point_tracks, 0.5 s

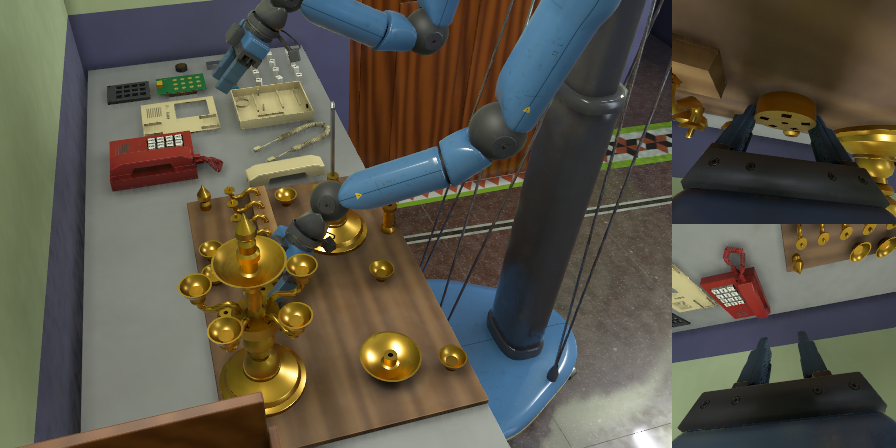R -235 -297 1335, -63 68 37, 27 64 -72, 39. L -143 125 1247, -60 75 29, 43 60 -68, 74. Base. Camera 955, 0 -75 -66
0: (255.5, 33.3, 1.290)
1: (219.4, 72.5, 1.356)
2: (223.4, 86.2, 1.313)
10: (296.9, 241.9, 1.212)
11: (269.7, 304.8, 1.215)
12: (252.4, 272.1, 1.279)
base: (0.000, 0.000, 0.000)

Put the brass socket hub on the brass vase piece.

0: (255.5, 33.3, 1.290)
1: (219.5, 72.5, 1.356)
2: (223.5, 86.2, 1.313)
10: (297.4, 233.0, 1.202)
11: (269.1, 294.7, 1.208)
12: (253.6, 265.7, 1.265)
